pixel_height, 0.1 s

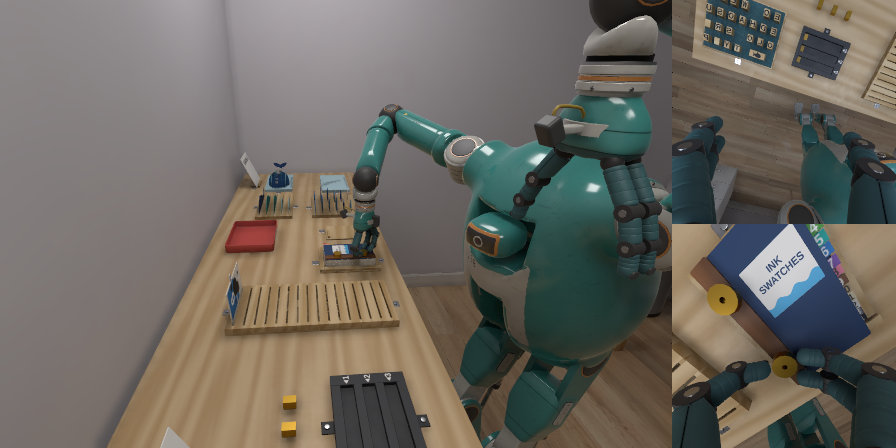R 86 532 996, 1 100 1, 52 -1 85, 25, tips 0 -22 130, 12 20 131, -12 20 130. L 266 173 381, 0 100 0, -34 0 94, 126, tips 0 75 145, 12 -74 147, -12 -74 147. Base. Camera 580, 0 40 92, 100 0 0

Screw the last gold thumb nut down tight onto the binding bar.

R363253048499444500500t500500500i500500500m500500500 L569230407 B500500500
